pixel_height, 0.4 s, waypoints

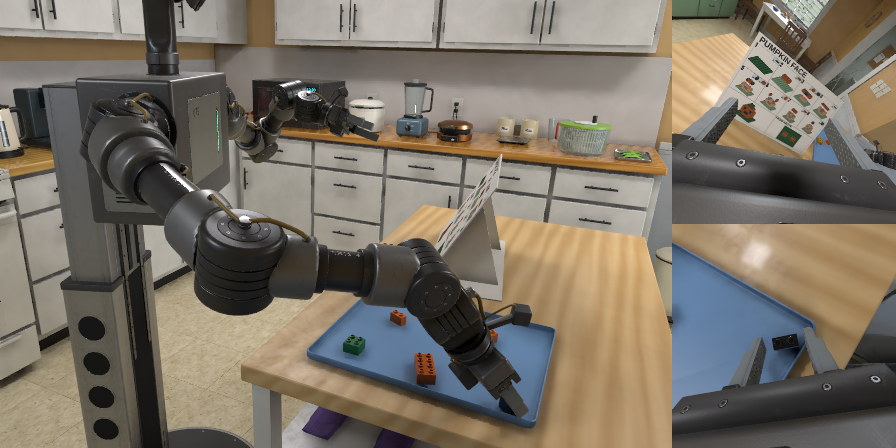R 280 503 675, 58 80 17, 28 0 -96, 49. L 107 218 1470, 90 28 -34, -21 -40 -89, 110. Camera 537, 1 32 95, 100 -2 0

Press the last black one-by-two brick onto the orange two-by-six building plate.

R507396032500500500460 L371131319
